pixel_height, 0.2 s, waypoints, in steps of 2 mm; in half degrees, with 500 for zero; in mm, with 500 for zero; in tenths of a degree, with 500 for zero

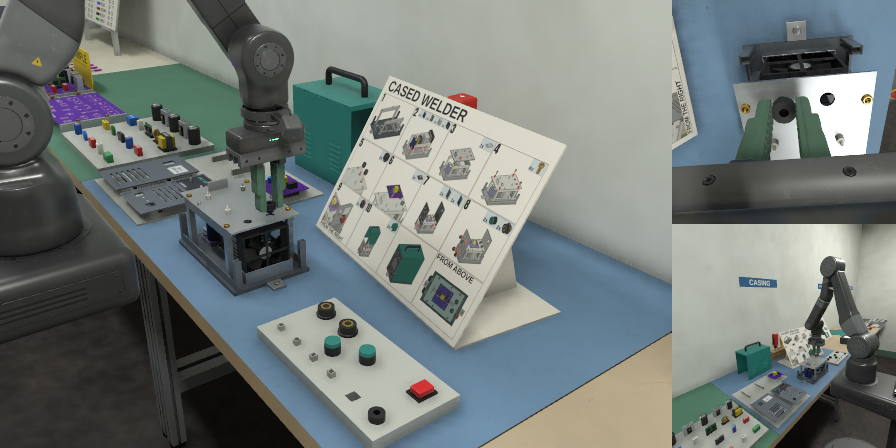R -105 414 928, 0 100 0, -82 0 -57, 19. Base. Camera 1339, 0 44 90, 100 0 0

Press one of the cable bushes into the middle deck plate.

R270200463500501500481 B500500500
